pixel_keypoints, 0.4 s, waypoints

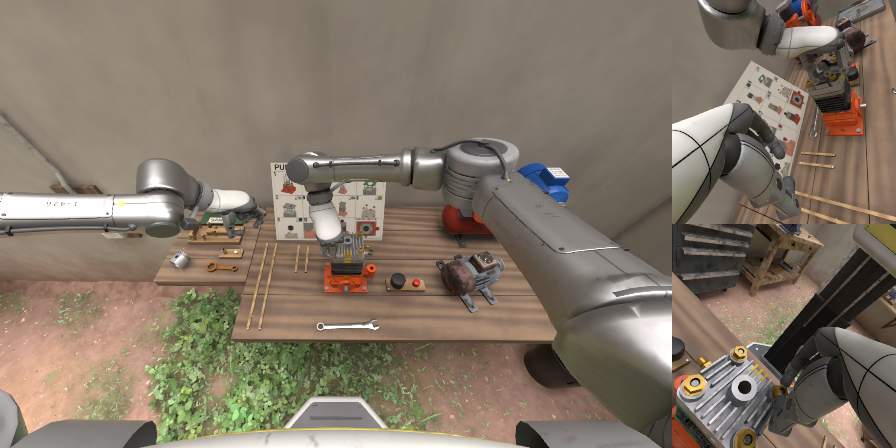R -6 72 682, 2 64 77, 25 74 -63, 4, tips 17 36 122, 19 65 124, 7 47 80, -11 43 71. L -233 17 651, 0 65 76, -79 46 -40, 13, tips 16 -30 122, 18 -72 123, 7 -47 80, -11 -43 71. Base. Head 0 49. Camera 781, 0 -66 -75

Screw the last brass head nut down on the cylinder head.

R497495500499534495496540505t501512496i502488494m500500497r500500497 L399459500406514498420503502t500501500i500500500m499500500r500500500 B500500499
